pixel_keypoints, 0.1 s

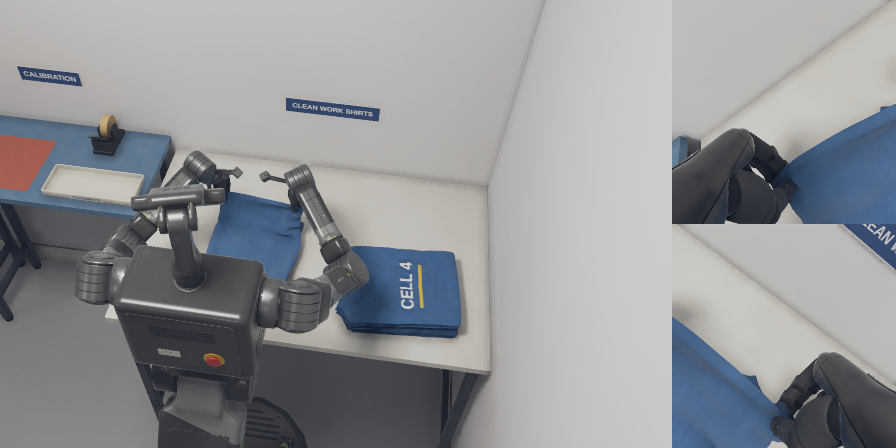R -128 -52 2049, -12 74 66, 12 -65 75, 3, tips 14 37 124, 16 55 125, 3 55 126, -13 48 122, -28 49 109. L -350 -80 2062, 2 76 65, -14 65 -75, 0, tips 17 -49 120, 21 -60 125, 4 -57 124, -13 -53 122, -28 -55 109. Base. Camera 2444, 4 -65 -76

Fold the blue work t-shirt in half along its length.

R459427475456473480457469476t505530486i503482492m501490495r500500500 L379412475383460478386454478t502483491i499518493m500506497r500500500l500500500 B500500500
